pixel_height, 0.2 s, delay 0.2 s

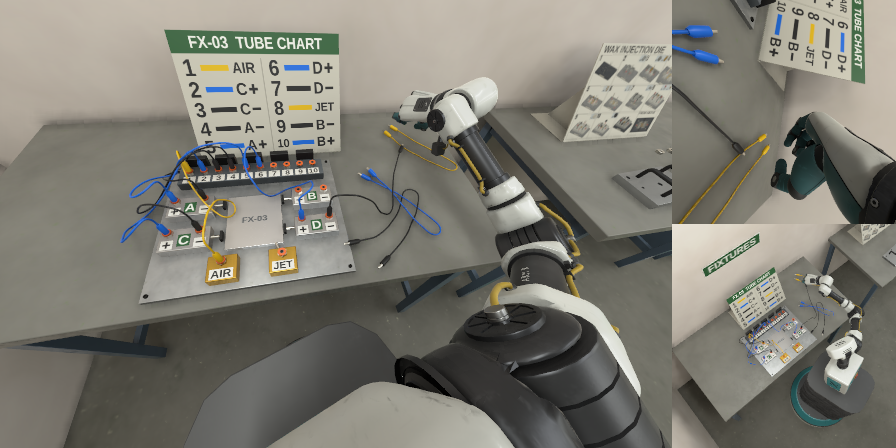R 252 383 617, 28 74 61, -91 0 42, 11, tips 18 28 107, 17 65 108, 6 43 74, -10 40 66, -21 39 60. Base. Head -27 48. Camera 487, 6 84 55, 100 -7 0

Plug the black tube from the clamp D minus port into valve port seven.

R405137048518497492501t500500500i500500500m500501500r500500500l500500500 B500500500
